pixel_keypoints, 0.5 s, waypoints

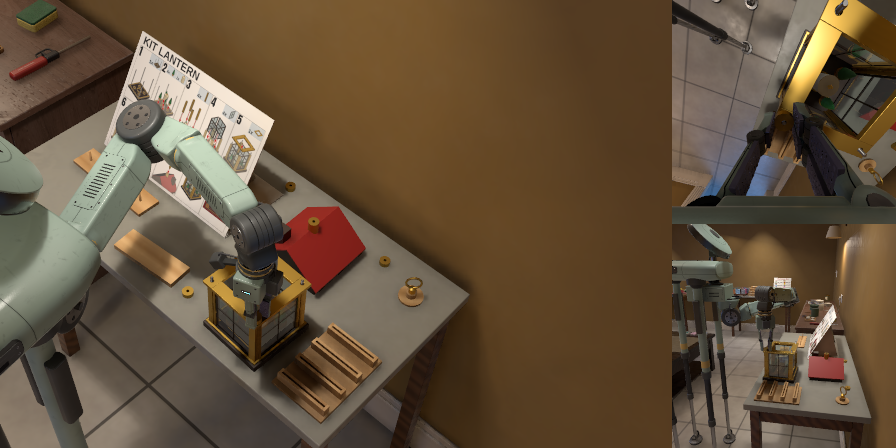R -151 168 1604, -8 65 75, 34 -69 64, 22. Base. Camera 1504, 8 -65 -75

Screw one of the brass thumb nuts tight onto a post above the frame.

R419574500413649498425617502
